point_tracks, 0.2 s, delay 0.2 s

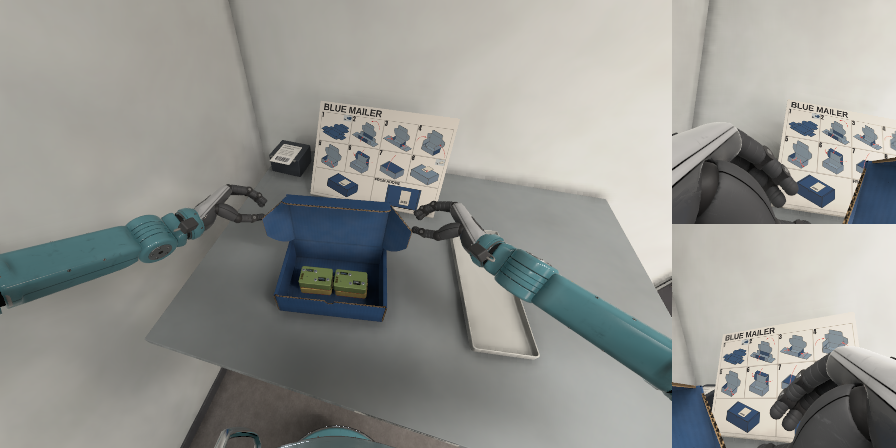R 186 -4 607, -76 4 65, 30 -86 41, 24, tips 15 28 124, 21 67 125, 4 67 125. L -178 -36 637, 83 19 52, 8 89 -45, 25, tips 16 -27 125, 21 -67 125, 4 -67 126. Base. Head 0 48. Camera 645, 0 -67 -75
0: (477.3, 218.0, 0.530)
1: (416.4, 229.6, 0.598)
2: (419.9, 212.7, 0.617)
3: (0.015, 0.028, 0.124)
4: (0.021, 0.067, 0.125)
5: (0.004, 0.067, 0.125)
10: (203.2, 195.5, 0.574)
11: (258.4, 216.2, 0.627)
12: (259.3, 199.6, 0.647)
13: (0.016, -0.027, 0.125)
14: (0.021, -0.067, 0.125)
15: (0.004, -0.067, 0.126)
base: (0.000, 0.000, 0.000)
head: (0.002, 0.841)

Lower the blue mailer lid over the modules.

0: (464.8, 214.9, 0.535)
1: (405.9, 226.8, 0.603)
2: (409.6, 210.1, 0.622)
3: (0.015, 0.027, 0.124)
4: (0.021, 0.067, 0.126)
10: (214.9, 194.3, 0.576)
11: (268.9, 215.1, 0.628)
12: (269.5, 198.5, 0.648)
13: (0.016, -0.026, 0.125)
14: (0.021, -0.067, 0.126)
